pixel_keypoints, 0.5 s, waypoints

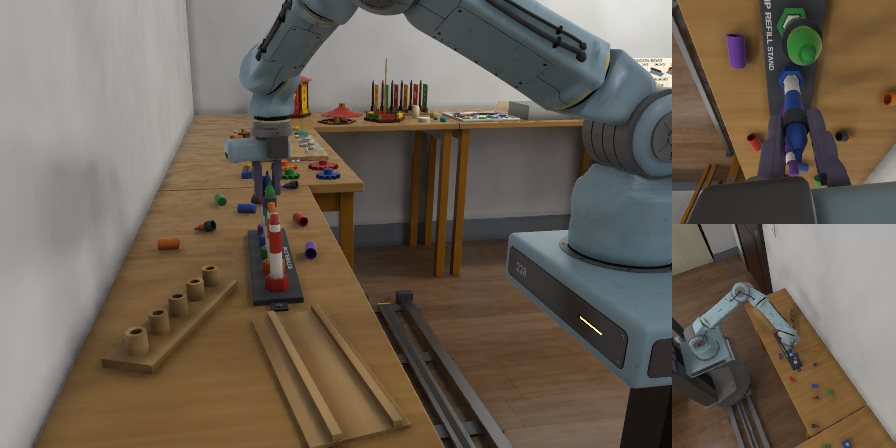R -109 -63 1002, -1 95 30, -93 11 -36, 20. Base. Camera 361, 0 -95 -30

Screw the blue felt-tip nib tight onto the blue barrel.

R434344491440450478431447504 B500500500
